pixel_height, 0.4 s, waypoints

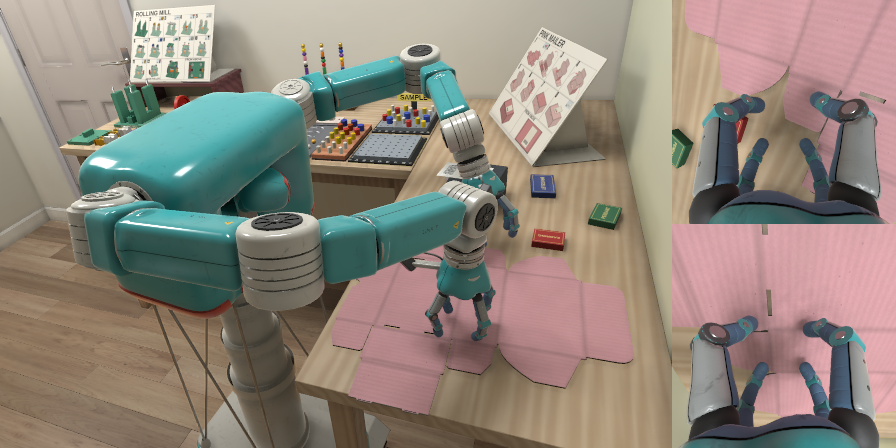R 143 578 598, 0 100 0, 91 0 41, 67, tips 0 -45 123, 36 0 124, 0 36 124, -36 0 124. L 259 561 821, 27 91 -32, -76 -1 -65, 68, tips 0 45 124, 36 0 124, 0 -36 124, -36 0 124. Base. Camera 609, -6 52 85, 99 11 0

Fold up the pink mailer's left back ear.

R462321027500500499473t500516498i480500495m500480495r520500495 L495230049500500500473t500484498i480500495m500520495r520500495 B500500500
